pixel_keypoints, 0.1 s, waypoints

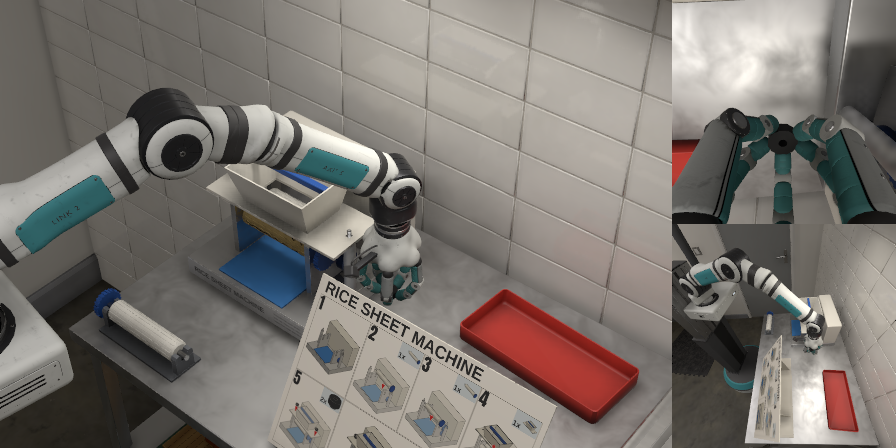R 92 111 1939, 0 71 71, 13 -70 70, 24, tips 0 -23 147, 20 1 145, 12 15 146, -12 15 146, -20 -8 147. Base. Camera 1438, -3 -76 -65

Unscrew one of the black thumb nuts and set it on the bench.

R553568524551647525555629519t500507497i493500497m493495497r506494496l510502496 B500501500
